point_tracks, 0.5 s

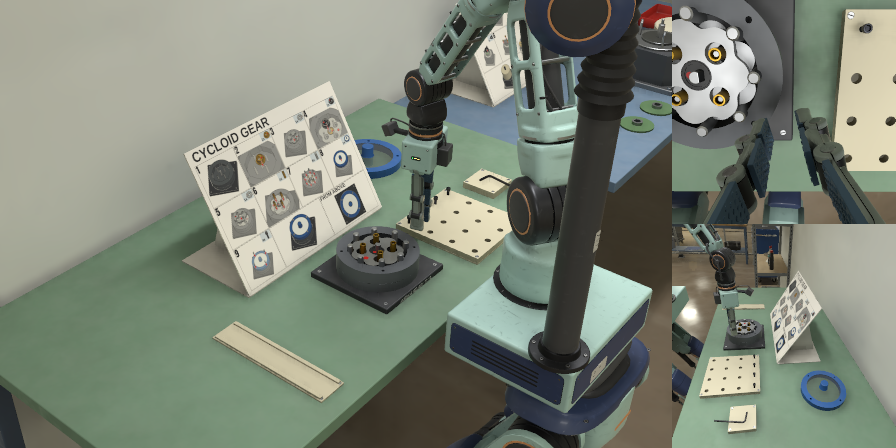R 166 -17 1792, 0 84 55, 41 -50 76, 25. Base. Camera 1064, 0 -84 -55
0: (422.7, 161.3, 1.727)
1: (415.6, 220.2, 1.775)
2: (423.3, 209.1, 1.809)
base: (0.000, 0.000, 0.000)

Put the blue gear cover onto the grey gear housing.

0: (422.9, 161.3, 1.727)
1: (415.7, 220.2, 1.776)
2: (423.5, 209.0, 1.810)
base: (0.001, -0.069, -0.002)
